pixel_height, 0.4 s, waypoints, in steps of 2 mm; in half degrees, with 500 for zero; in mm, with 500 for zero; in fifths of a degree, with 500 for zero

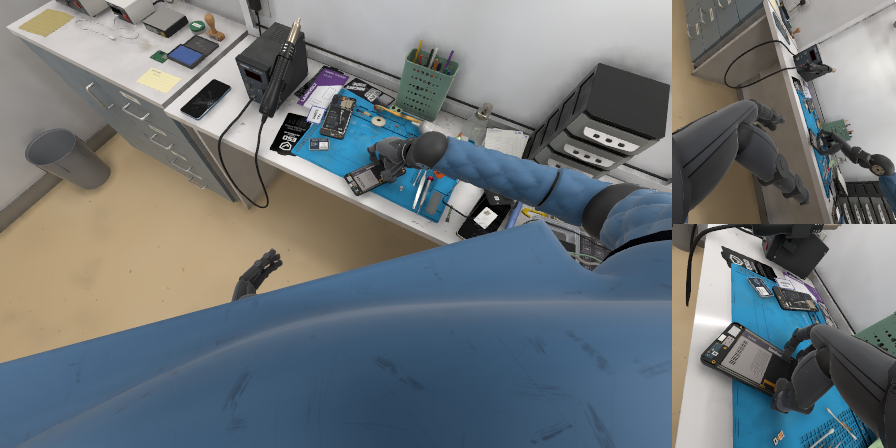R 127 612 431, -1 100 0, -39 0 92, 17, tips 18 24 106, 26 71 108, 6 44 67, -13 41 59. L -124 583 135, 87 -8 48, 42 -37 -83, 96, tips 17 13 122, 29 -106 124, 6 -107 125, -18 -107 121. Head -15 66. Camera 1370, 0 91 40, 100 0 0

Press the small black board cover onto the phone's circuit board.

R382169381499499499507t500492502i501505501m500499506r500500504 L279274394 E500500
